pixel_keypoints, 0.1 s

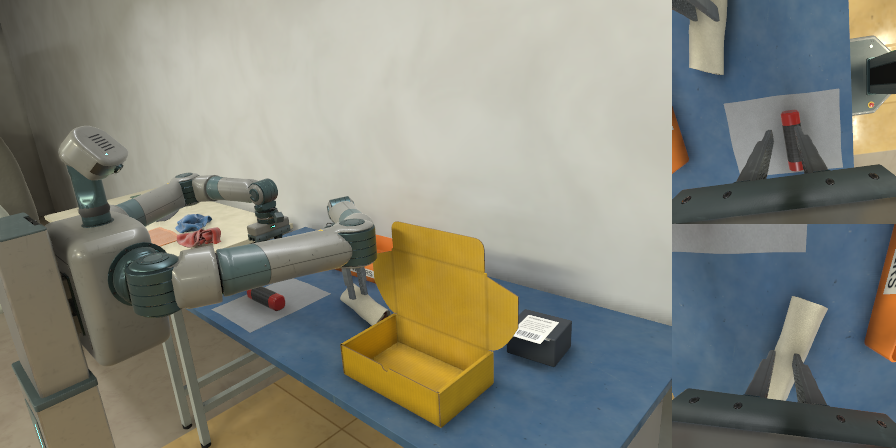R 66 207 1548, 20 96 18, 83 -26 49, 32. L -192 147 1634, 11 95 31, -74 28 -61, 39. Base. Camera 751, -11 -95 -31

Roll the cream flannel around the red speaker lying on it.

R510537499510599498526590501 L433515500 B500500500
